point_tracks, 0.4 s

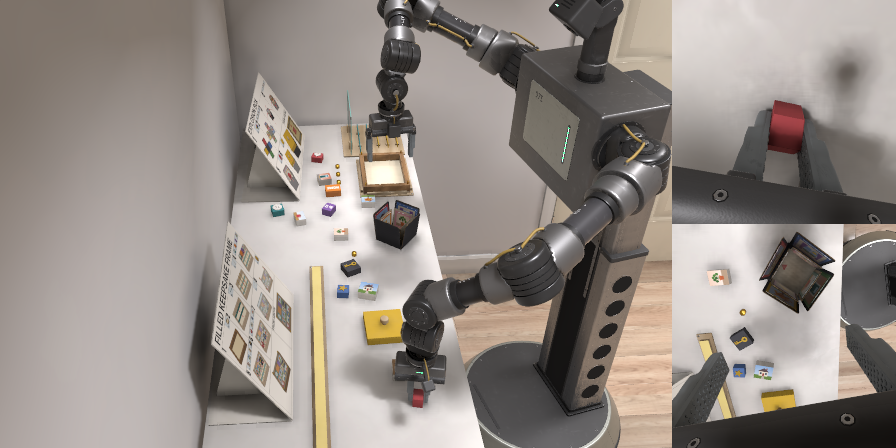R 149 -191 1920, 3 79 61, 98 -13 12, 102. L 190 397 1620, 2 80 60, -99 -7 13, 24. Base. Camera 1321, -2 -80 -60
0: (390.1, 114.4, 1.847)
1: (367.4, 156.0, 1.912)
2: (411.0, 150.8, 1.927)
10: (420.0, 359.2, 1.548)
11: (407.8, 393.5, 1.623)
12: (426.7, 395.5, 1.617)
base: (0.000, 0.000, 0.000)

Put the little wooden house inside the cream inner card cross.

0: (390.0, 114.5, 1.847)
1: (367.4, 156.0, 1.913)
2: (410.9, 150.8, 1.927)
10: (419.9, 357.2, 1.544)
11: (409.0, 391.9, 1.619)
12: (425.4, 393.6, 1.614)
